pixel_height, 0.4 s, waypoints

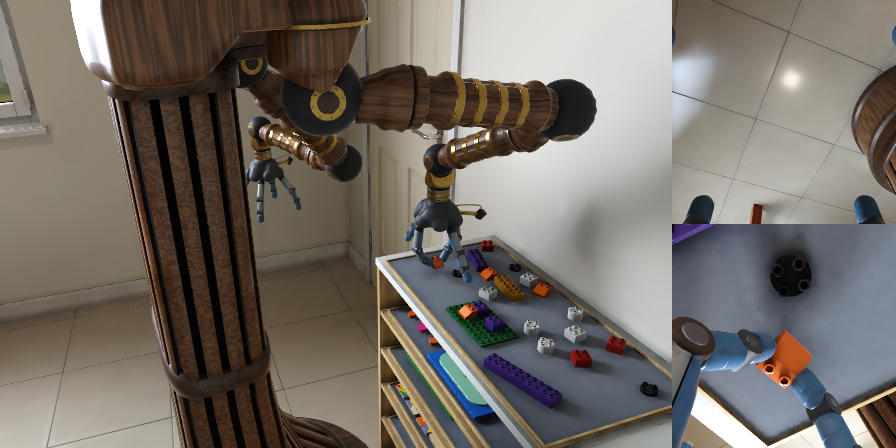R 242 720 1306, 0 100 0, -89 0 -46, 25, tips 0 -23 177, 133 0 169, 0 22 176, -135 0 167. L -277 753 1807, 0 100 -1, 99 0 -11, 195, tips 0 110 179, 110 0 179, 0 -110 179, -110 0 179. Base. Camera 767, -2 42 91, 100 4 0

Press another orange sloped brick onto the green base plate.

R447266066499557500485t500523486i497500501m500468477r511500507 L267204015500500500500 B500500500
